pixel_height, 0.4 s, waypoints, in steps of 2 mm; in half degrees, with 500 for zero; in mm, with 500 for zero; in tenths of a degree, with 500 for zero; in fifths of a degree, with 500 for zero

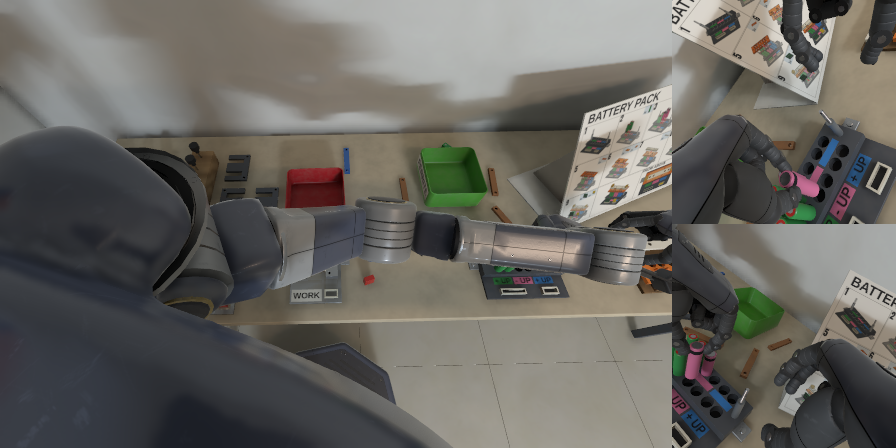R 571 535 250, -32 94 11, -36 -23 90, 40, tips 15 19 125, 24 74 126, 6 74 125, -10 40 66, -21 39 60. L 432 570 249, 0 100 0, -48 0 -88, 5, tips 16 -34 124, 16 -61 125, 7 -45 63, -10 -43 56, -22 -42 51. Base. Head 34 60. Camera 1527, 0 87 49, 100 0 0

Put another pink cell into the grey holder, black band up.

R621245496500500500499t500500500i500499500m500500500r500500500l501500500 L535255470500500499495t501487496i501512496m500500500r500500500l500500500 B500500500 E500500
